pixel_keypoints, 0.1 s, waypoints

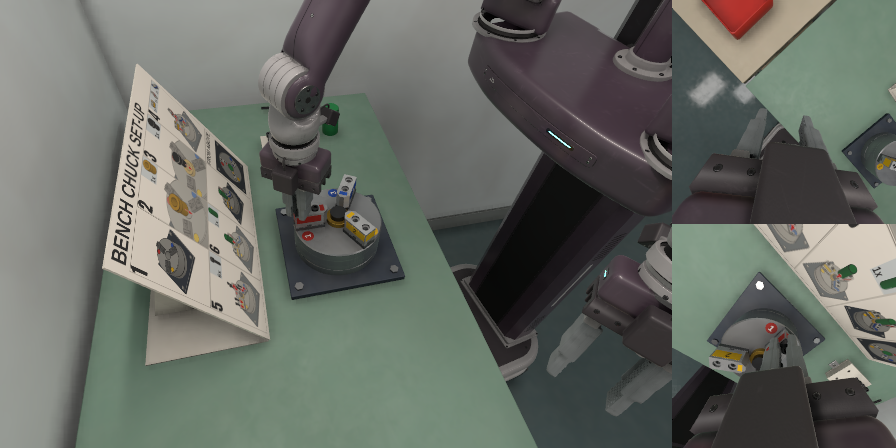R -62 -26 659, -3 64 77, -93 -31 21, 12. L 252 154 396, -26 80 55, -78 -51 37, 48. Base. Camera 624, 4 -63 -77

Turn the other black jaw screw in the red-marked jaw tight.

R456389504462478501456467506 L835602500716695501784761500 B499500500
